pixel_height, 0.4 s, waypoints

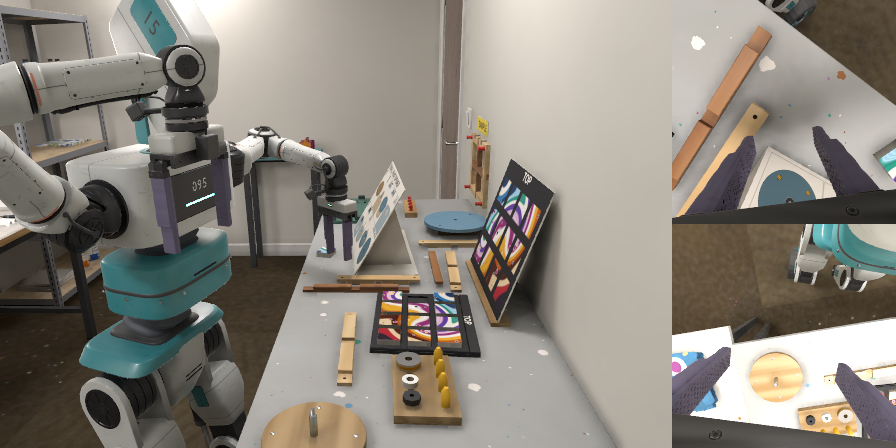R -232 265 806, 0 100 0, 39 0 92, 128. L -11 555 1442, 1 100 0, -62 1 78, 70. Base. Camera 633, -1 31 95, 100 4 0

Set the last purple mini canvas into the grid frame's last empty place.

R199230368500500500500 L326236074500458501500
